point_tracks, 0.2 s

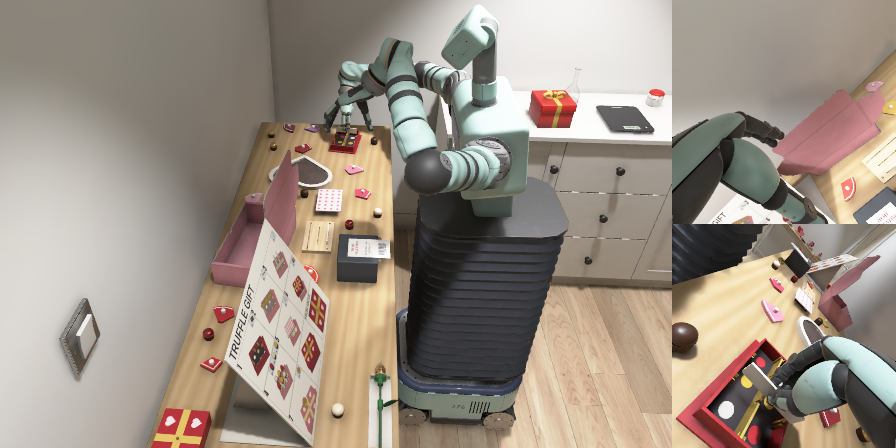R 40 -361 2144, -1 84 54, -21 52 -83, 0, tips 12 34 104, 20 46 105, 5 45 105. L 32 -230 1353, 0 79 61, 100 4 -4, 81, tips 13 10 103, 18 -89 104, 3 -90 105. Base. Camera 1874, 0 -79 -61
0: (346.5, 96.2, 2.079)
1: (346.2, 125.9, 2.152)
2: (345.2, 127.9, 2.135)
3: (0.012, 0.034, 0.104)
4: (0.020, 0.046, 0.105)
5: (0.005, 0.045, 0.105)
10: (349.4, 78.1, 1.279)
11: (369.7, 126.6, 1.351)
12: (327.3, 125.3, 1.355)
13: (0.013, 0.010, 0.103)
14: (0.018, -0.089, 0.104)
15: (0.003, -0.090, 0.105)
base: (0.000, 0.000, 0.000)

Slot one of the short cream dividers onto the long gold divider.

0: (346.7, 97.0, 2.081)
1: (346.1, 126.6, 2.154)
2: (345.2, 128.7, 2.137)
3: (0.013, 0.043, 0.101)
4: (0.019, 0.042, 0.103)
5: (0.005, 0.040, 0.102)
